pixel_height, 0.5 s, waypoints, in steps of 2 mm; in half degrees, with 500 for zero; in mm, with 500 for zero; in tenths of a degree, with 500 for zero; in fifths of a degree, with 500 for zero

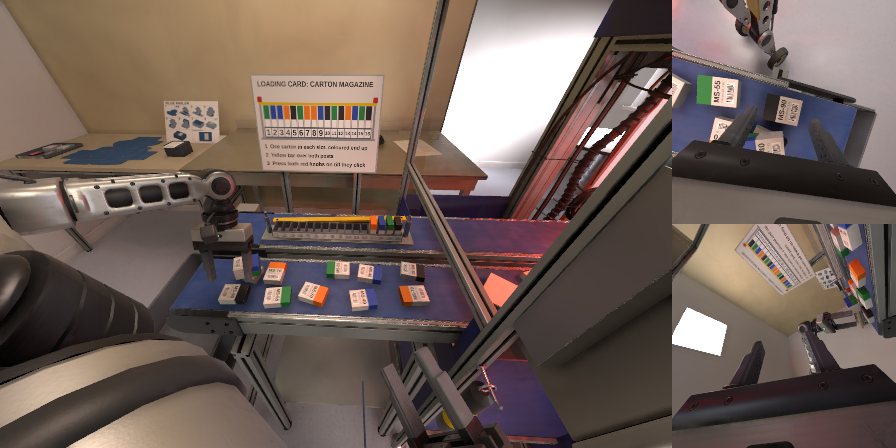R 90 318 111, -41 -26 88, -47 88 4, 57. L -243 410 333, -1 94 -34, -100 0 1, 73. Base. Head 36 38. Camera 1373, 0 61 79, 100 0 0

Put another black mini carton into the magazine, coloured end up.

L233290459 B500500500 E500500
